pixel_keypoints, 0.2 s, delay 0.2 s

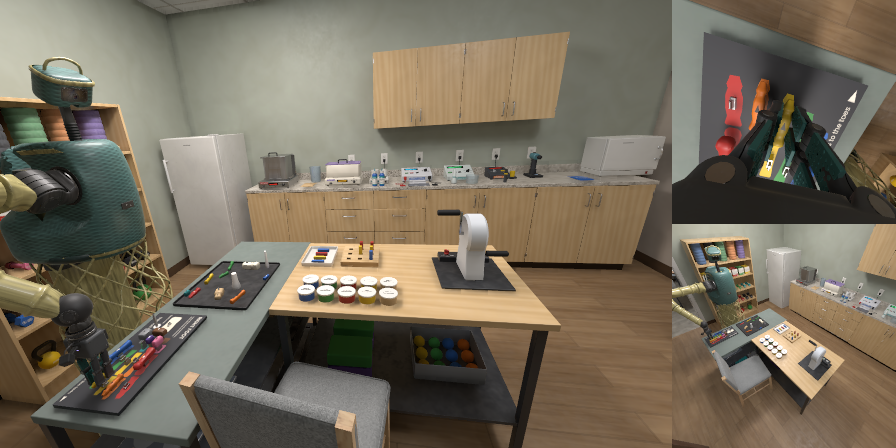R -707 452 845, 6 94 33, -99 0 17, 15. Base. Camera 712, -6 -94 -33

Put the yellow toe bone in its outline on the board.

R252676502269723502262723500 B500500500
